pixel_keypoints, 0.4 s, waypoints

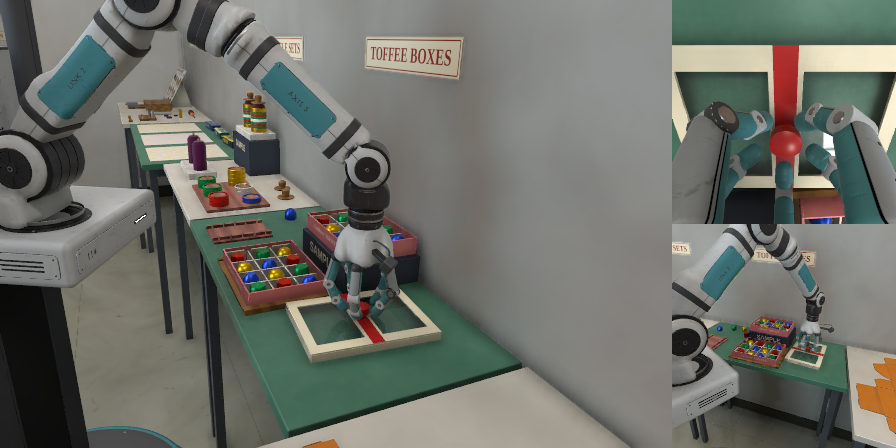R 45 140 871, -3 94 34, -82 -22 53, 44, tips 0 -30 147, 28 -9 146, 18 24 146, -18 24 146, -28 -9 146. Base. Camera 473, 3 -94 -34

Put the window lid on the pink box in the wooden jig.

R527526501538627503510611499t500505500i496502500m497496500r503496500l505502500 B500500500
